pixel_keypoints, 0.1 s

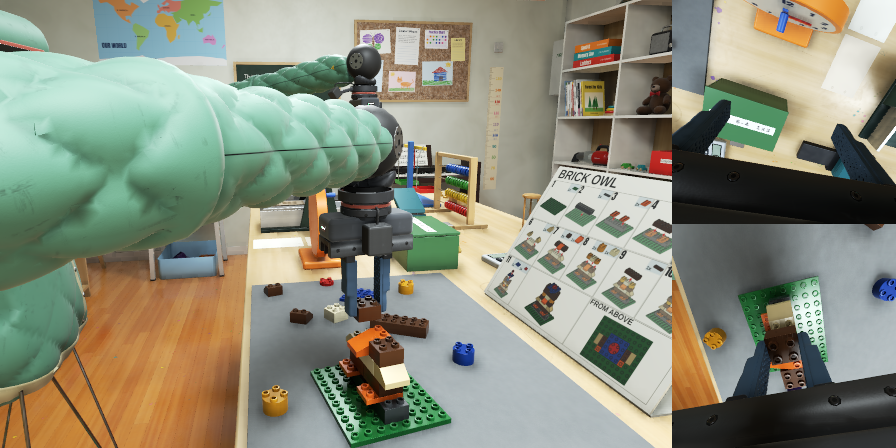R 39 104 597, 1 98 22, 94 -8 33, 30. L 72 -202 1189, 1 98 22, -26 -21 94, 110. Camera 358, -1 -98 -22

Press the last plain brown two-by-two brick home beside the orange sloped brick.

R529485499521621508535617491 L527313500519382500534386500
